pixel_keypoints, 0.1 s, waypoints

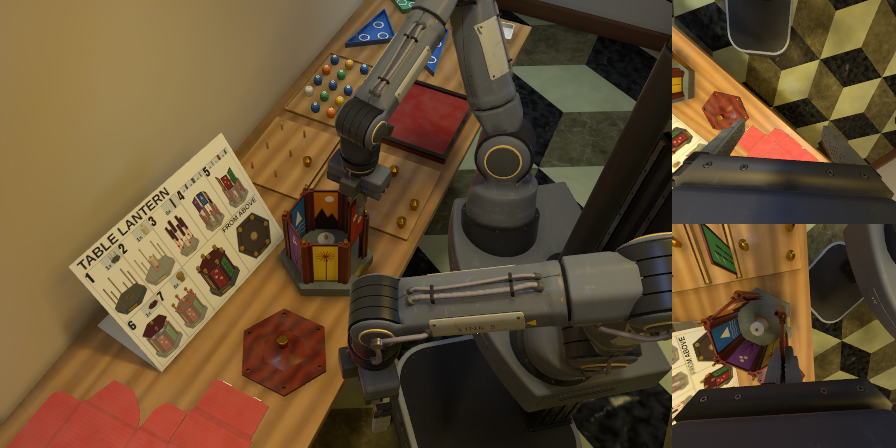R 42 -34 1215, 0 61 79, 87 40 -30, 3. L 50 240 908, 0 61 79, 20 77 -60, 110. Base. Camera 1987, 0 -61 -79

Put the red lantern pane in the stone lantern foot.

R521447549516501544523507545 L536684500 B500500500
